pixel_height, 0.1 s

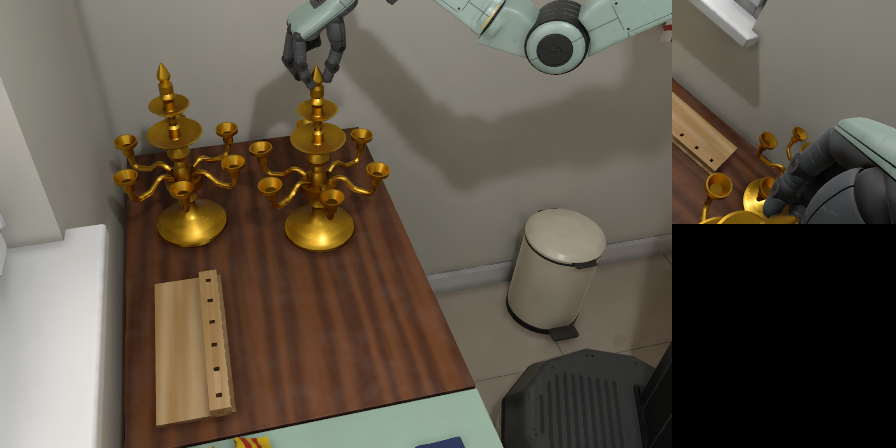R -33 619 1081, 0 100 0, -95 0 -30, 16, tips 19 37 149, 32 72 151, 8 73 149, -13 50 69. Base. Camera 1009, 0 68 74, 100 0 0

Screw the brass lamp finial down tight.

R316074391500537501485t503514496i498491497m500495498r499502499 B500500500
